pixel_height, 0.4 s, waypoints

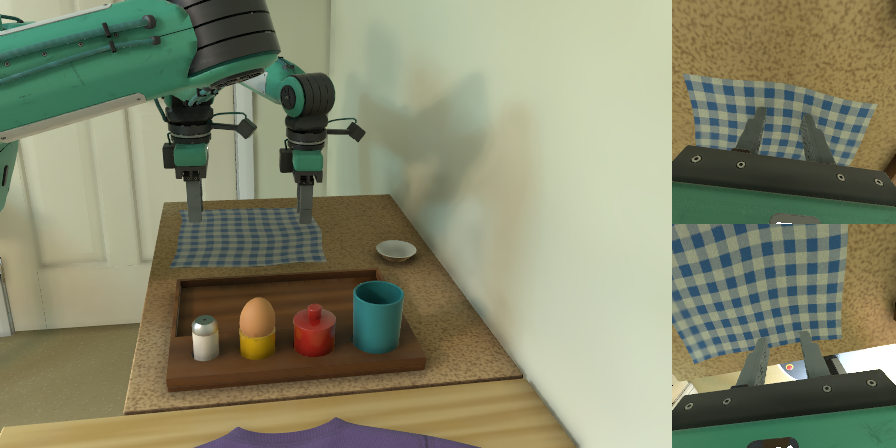R -224 397 981, 0 100 -1, 15 -1 -99, 37. L -45 420 1046, -2 100 0, 15 0 -99, 41. Base. Camera 462, 1 39 92, 100 -3 0

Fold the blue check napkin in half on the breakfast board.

R187212045501500500503 L303210042 B500500500
